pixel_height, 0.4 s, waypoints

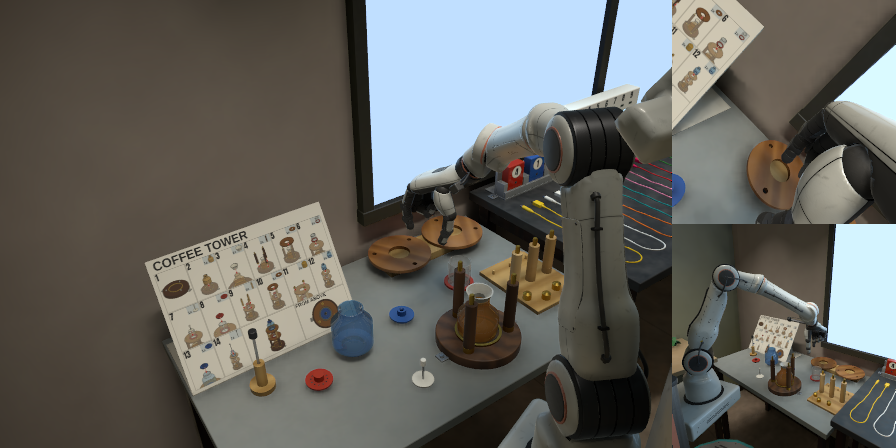R 165 757 1196, -7 100 4, -73 -8 68, 48, tips 22 19 177, 21 113 178, 9 62 106, -14 57 94, -30 55 85. Base. Camera 935, -4 52 85, 100 7 0

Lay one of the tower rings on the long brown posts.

R414240100505517503501t500500500i500500500m500500500r500501499l500500500
